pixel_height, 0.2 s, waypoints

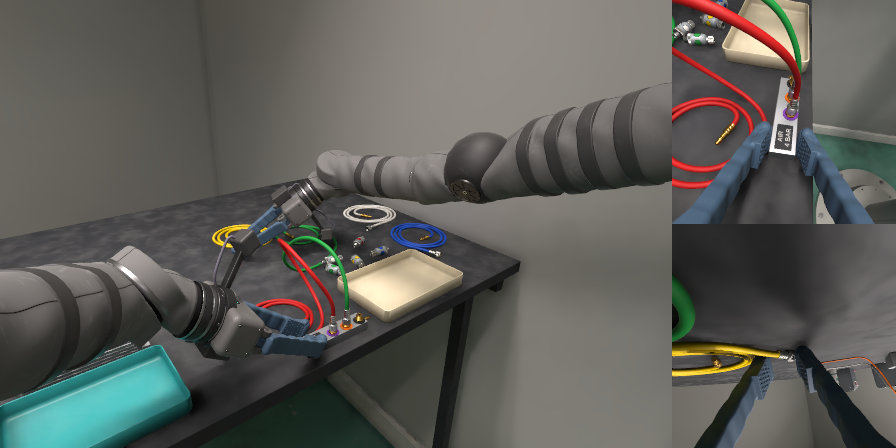R -192 377 758, -79 58 -21, 25 0 -97, 25. L -37 372 465, 64 59 50, 61 0 -79, 27. Camera 396, 1 39 92, 100 -1 0

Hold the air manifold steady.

R238250012500500500501 L305337024500500500490
